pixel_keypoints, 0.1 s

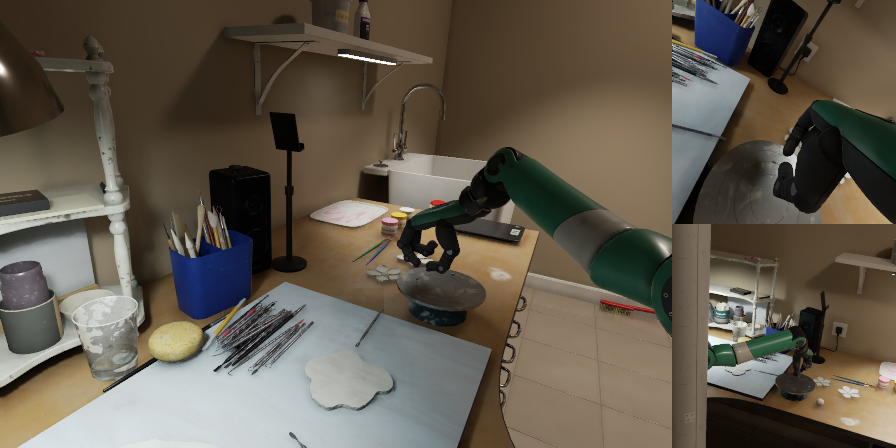R 186 94 847, -8 93 35, -73 -29 62, 2, tips 24 42 133, 27 75 135, 9 54 93. Camera 439, 4 -95 -32

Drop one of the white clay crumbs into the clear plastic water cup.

R593487501590570499578563503t500500500i500499500m500500500
